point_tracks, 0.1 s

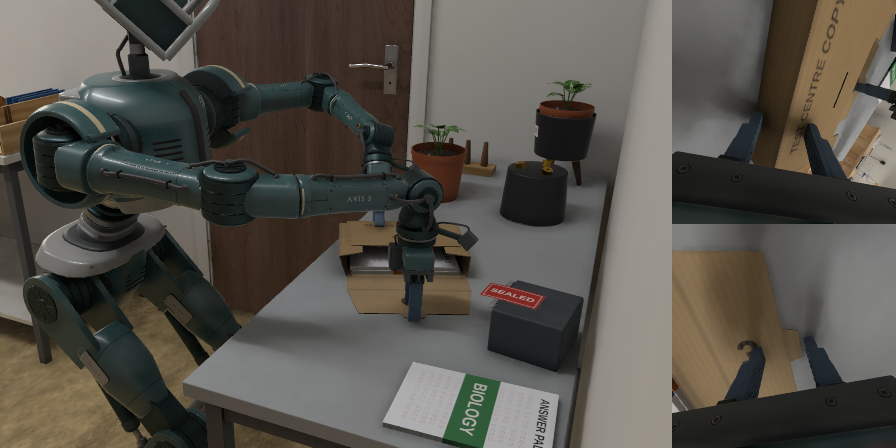R 132 141 1119, -1 93 36, 0 36 -93, 47. L 91 3 1379, 0 95 -31, -1 -31 -95, 50. Base. Camera 569, 1 -92 -38
0: (415.6, 240.9, 1.076)
1: (409.5, 296.1, 1.150)
2: (413.7, 314.9, 1.088)
10: (376.8, 172.3, 1.417)
11: (378.7, 219.4, 1.346)
12: (377.0, 229.7, 1.412)
base: (0.000, 0.000, 0.000)

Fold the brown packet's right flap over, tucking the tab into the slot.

0: (416.0, 246.0, 1.076)
1: (410.2, 299.9, 1.152)
2: (413.7, 318.9, 1.093)
10: (377.2, 173.1, 1.417)
11: (379.0, 220.3, 1.346)
12: (377.3, 230.4, 1.413)
